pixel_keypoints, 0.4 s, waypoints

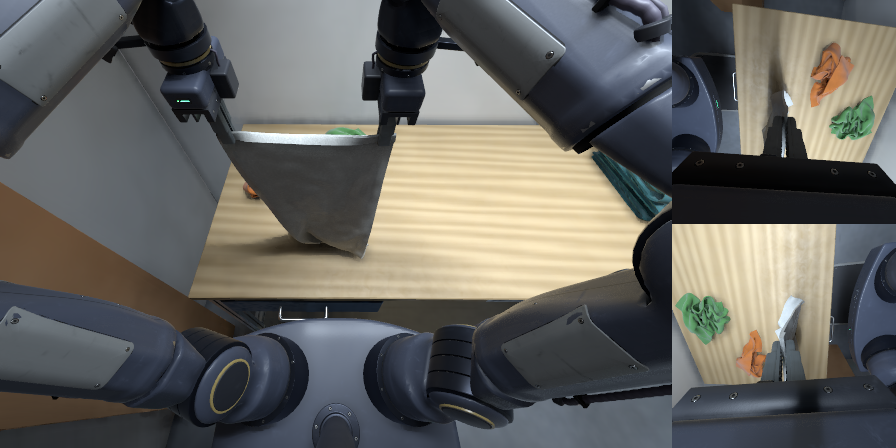R 80 -146 422, -1 43 90, 0 90 -43, 5. L -181 -150 424, 1 44 90, 0 -90 44, 5. Base. Head 0 57. Camera 1500, 0 -54 -84

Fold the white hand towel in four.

R579144288554294347555308350 L319142291374292349371305351 B500500500
